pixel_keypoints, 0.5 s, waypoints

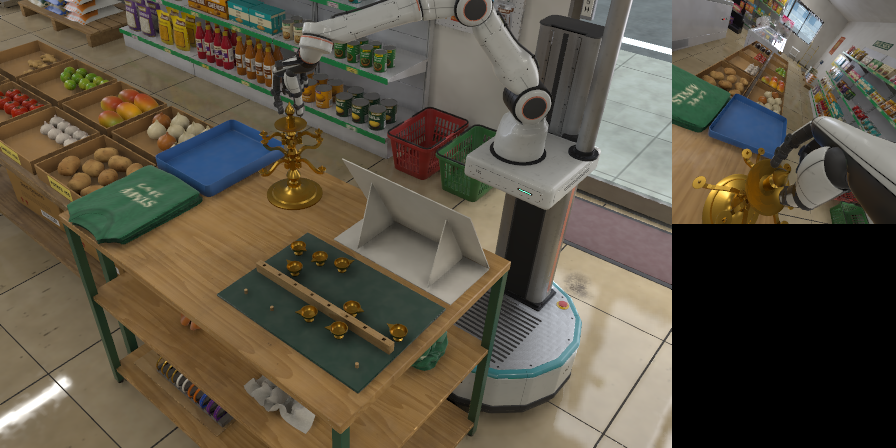R -139 -347 1956, 0 80 60, -55 -50 67, 9, tips 1 45 177, 41 86 179, 9 63 99, -14 58 88, -31 57 79. Base. Camera 2041, -1 -79 -61

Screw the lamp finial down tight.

R451271500454329501452325498t512511499i494488497m500500500r500500500l501501500 B500500500
